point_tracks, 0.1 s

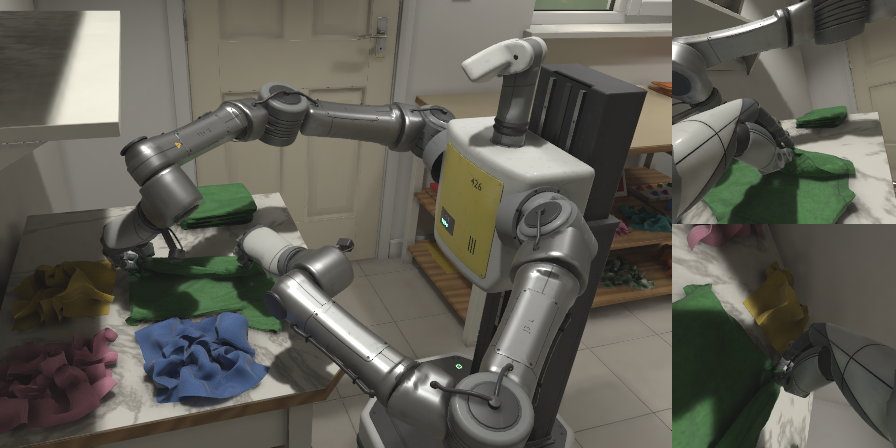R -377 70 1114, -4 43 90, -99 11 -10, 0, tips 18 48 132, 25 63 135, 6 61 134, -11 58 131. L -148 64 1123, -29 34 89, 73 68 -2, 0, tips 18 -47 132, 25 -62 136, 7 -61 135, -11 -56 132. Base. Camera 1457, 5 -87 -49
0: (118.6, 233.8, 1.006)
1: (142.5, 259.3, 1.115)
2: (131.7, 260.6, 1.114)
3: (0.018, 0.048, 0.132)
4: (0.025, 0.063, 0.135)
5: (0.006, 0.061, 0.134)
6: (-0.011, 0.058, 0.131)
10: (269.9, 236.6, 1.016)
11: (261.5, 260.1, 1.123)
12: (253.9, 252.9, 1.123)
13: (0.018, -0.047, 0.132)
14: (0.025, -0.062, 0.136)
15: (0.007, -0.061, 0.135)
16: (-0.011, -0.056, 0.132)
base: (0.000, 0.000, 0.000)

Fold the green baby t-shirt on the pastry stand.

0: (118.7, 233.1, 1.006)
1: (142.5, 258.7, 1.115)
2: (131.8, 260.0, 1.114)
3: (0.019, 0.060, 0.127)
4: (0.023, 0.052, 0.131)
5: (0.006, 0.058, 0.133)
10: (269.4, 235.0, 1.016)
11: (261.0, 258.6, 1.123)
12: (253.4, 251.4, 1.124)
13: (0.019, -0.061, 0.127)
14: (0.023, -0.050, 0.131)
15: (0.006, -0.056, 0.133)
16: (-0.011, -0.056, 0.131)
